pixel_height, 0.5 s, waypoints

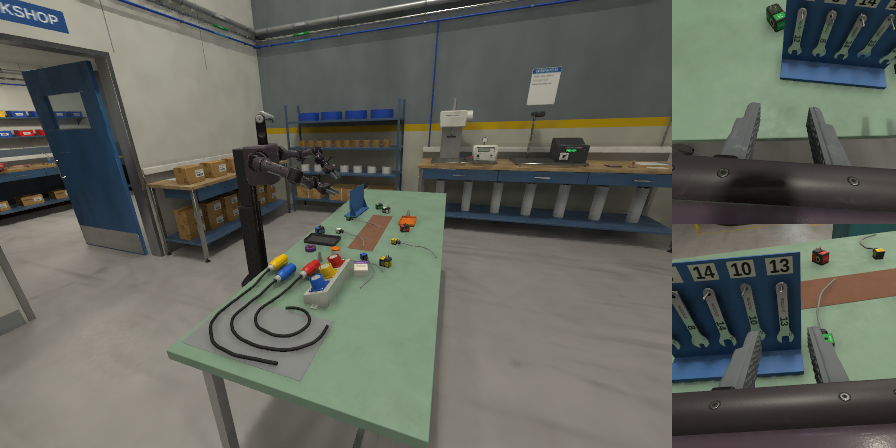R -19 487 1946, 84 30 -44, -46 -1 -89, 42. L -4 426 2181, 66 68 -33, -45 0 -89, 42. Base. Camera 652, -1 35 94, 100 4 0

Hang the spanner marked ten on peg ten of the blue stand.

done
